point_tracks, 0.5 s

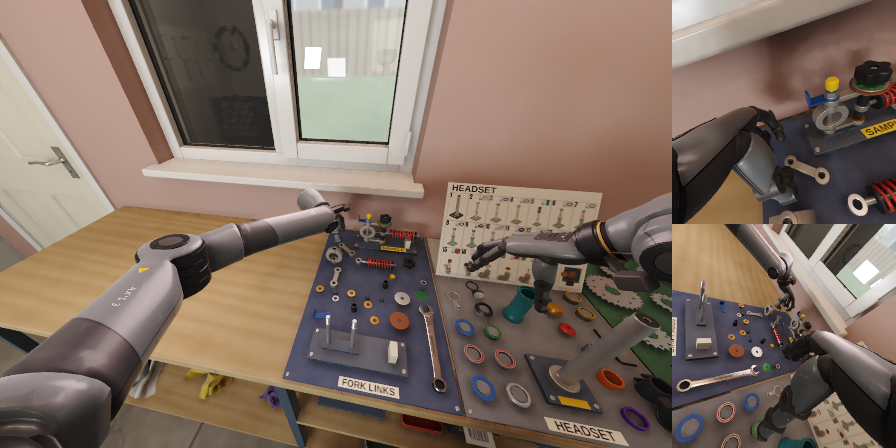R 324 113 428, -1 81 58, -54 -49 68, 96, tips 17 -13 122, 29 106 123, 6 107 125, -18 107 121. L 18 44 813, 33 82 47, -5 51 -86, 23, tips 17 -19 108, 26 -74 109, 6 -44 75, -13 -40 67. Base. Camera 568, 0 -81 -58
0: (538.3, 232.8, 0.358)
1: (540.0, 304.6, 0.389)
2: (475.2, 263.4, 0.467)
3: (0.017, -0.013, 0.122)
4: (0.029, 0.106, 0.123)
5: (0.006, 0.107, 0.125)
6: (-0.018, 0.107, 0.121)
10: (328.6, 206.8, 0.756)
11: (339.9, 238.4, 0.794)
12: (340.2, 231.8, 0.831)
13: (0.017, -0.019, 0.108)
14: (0.026, -0.074, 0.109)
15: (0.006, -0.044, 0.075)
16: (-0.013, -0.040, 0.067)
base: (0.000, 0.000, 0.000)

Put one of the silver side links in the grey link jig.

0: (538.4, 233.0, 0.358)
1: (540.1, 304.9, 0.388)
2: (475.2, 263.6, 0.467)
4: (0.029, 0.106, 0.124)
10: (329.8, 215.9, 0.787)
11: (340.7, 245.7, 0.825)
12: (341.0, 238.9, 0.862)
14: (0.026, -0.073, 0.109)
16: (-0.013, -0.040, 0.066)
